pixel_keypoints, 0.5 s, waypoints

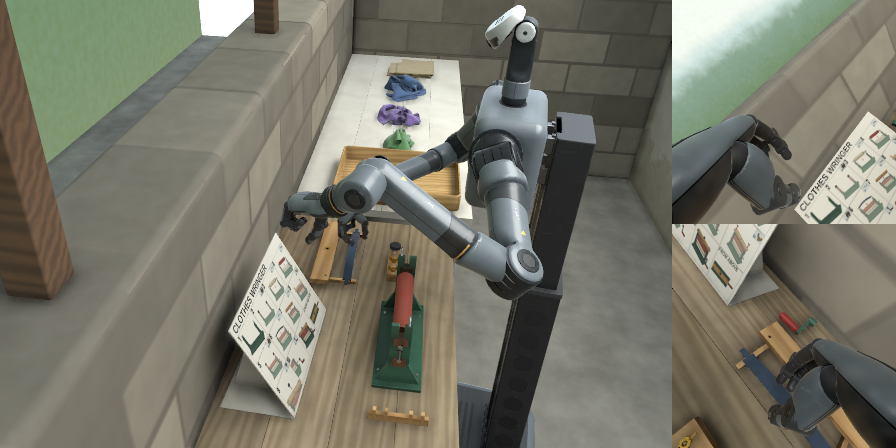R 70 46 2004, 33 82 47, -93 36 3, 28, tips 17 25 124, 26 69 125, 6 69 124, -13 40 67. L -77 17 1326, -26 73 63, 82 51 -26, 18, tips 17 -22 123, 26 -70 125, 6 -43 74, -13 -40 67. Base. Camera 1225, 2 -85 -53

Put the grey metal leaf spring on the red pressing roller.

R502471532522511526507517534t500500500i500500501m500500501r500500500 L476446500472518499455503501t500500500i500500500m500500499r500500500 B500500500
